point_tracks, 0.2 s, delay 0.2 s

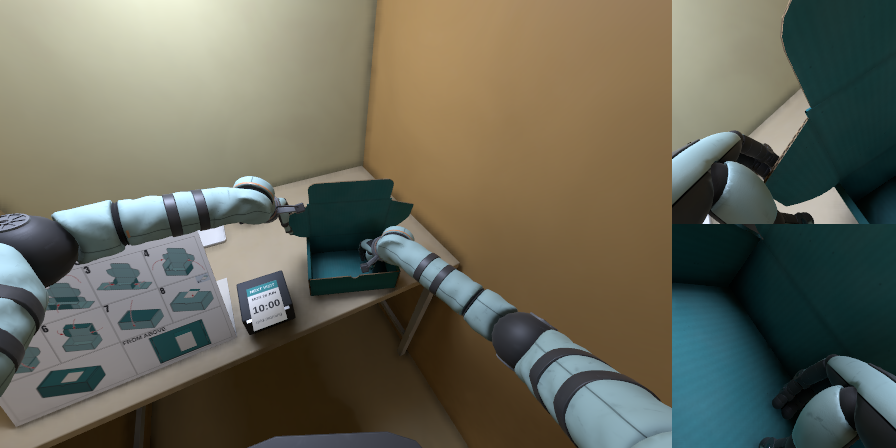R 93 117 785, 0 72 69, -35 -65 67, 25, tips 9 20 104, 17 58 105, 4 58 105. L -121 4 673, 24 66 71, 18 68 -70, 31, tips 12 -18 104, 18 -62 105, 3 -61 105. Base. Head -2 40. Camera 1440, 0 -73 -69
0: (369.4, 234.3, 0.702)
1: (368.8, 267.1, 0.770)
2: (362.5, 256.0, 0.800)
3: (0.009, 0.020, 0.104)
4: (0.017, 0.058, 0.105)
5: (0.004, 0.058, 0.105)
10: (269.7, 189.8, 0.588)
11: (289.5, 231.3, 0.655)
12: (288.4, 217.9, 0.691)
13: (0.012, -0.018, 0.104)
14: (0.018, -0.062, 0.105)
15: (0.003, -0.061, 0.105)
base: (0.000, 0.000, 0.000)
head: (-0.034, 0.695)

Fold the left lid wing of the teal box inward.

0: (368.9, 237.9, 0.710)
1: (368.3, 269.9, 0.779)
2: (362.3, 259.4, 0.808)
3: (0.018, 0.022, 0.105)
4: (0.017, 0.057, 0.105)
10: (283.4, 206.4, 0.566)
11: (305.5, 240.6, 0.649)
12: (302.8, 225.2, 0.678)
14: (0.017, -0.060, 0.105)
15: (0.004, -0.061, 0.105)
